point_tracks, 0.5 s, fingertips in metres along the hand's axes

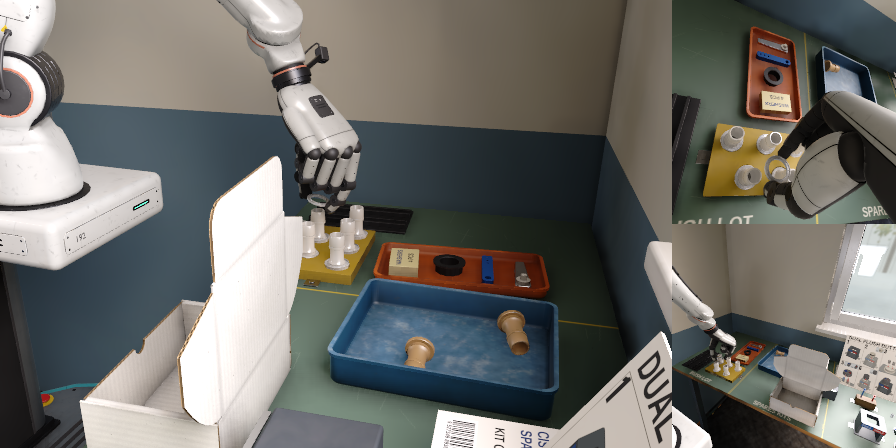R -28 -48 1134, -16 85 51, 74 44 -50, 22, tips 21 35 177, 22 93 178, 9 64 89, -14 60 79, -31 59 72. Base. Camera 478, 0 -93 -36
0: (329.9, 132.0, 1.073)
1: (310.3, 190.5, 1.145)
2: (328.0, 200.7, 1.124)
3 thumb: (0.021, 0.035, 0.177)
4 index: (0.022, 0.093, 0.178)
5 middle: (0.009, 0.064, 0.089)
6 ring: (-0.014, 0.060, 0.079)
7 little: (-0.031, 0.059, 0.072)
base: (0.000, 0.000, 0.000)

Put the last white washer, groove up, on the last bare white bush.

0: (309.3, 137.5, 1.060)
1: (306.9, 202.3, 1.123)
2: (313.7, 208.0, 1.102)
3 thumb: (0.022, 0.046, 0.175)
4 index: (0.023, 0.084, 0.176)
6 ring: (-0.015, 0.060, 0.079)
7 little: (-0.030, 0.059, 0.073)
